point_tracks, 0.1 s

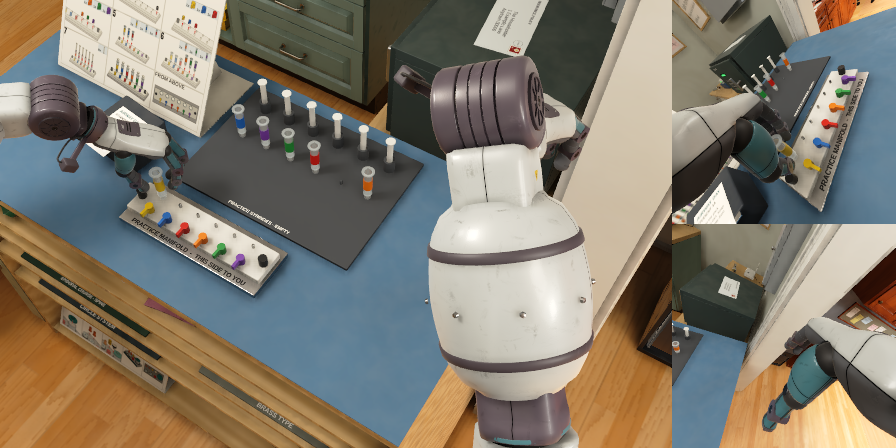R 212 -51 881, 2 57 82, 76 -54 36, 119, tips 21 -14 152, 30 130 154, 6 130 155. L -343 -82 1415, 4 57 82, -95 28 -15, 32, tips 21 -32 153, 34 -84 155, 9 -84 155. Base. Camera 1189, -2 -57 -82
0: (533.1, 110.0, 0.783)
1: (472.2, 211.5, 0.856)
2: (551.3, 150.9, 0.906)
3: (0.021, -0.014, 0.152)
4: (0.030, 0.130, 0.154)
5: (0.006, 0.130, 0.155)
10: (139.6, 138.4, 1.316)
11: (142.3, 183.5, 1.411)
12: (168.9, 176.3, 1.419)
13: (0.021, -0.032, 0.153)
14: (0.034, -0.084, 0.155)
15: (0.009, -0.084, 0.155)
base: (0.000, 0.000, 0.000)

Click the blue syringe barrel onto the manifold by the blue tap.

0: (533.2, 110.2, 0.783)
1: (472.3, 211.6, 0.856)
2: (551.3, 151.0, 0.906)
10: (138.9, 136.4, 1.312)
11: (141.7, 181.7, 1.407)
12: (168.3, 174.5, 1.414)
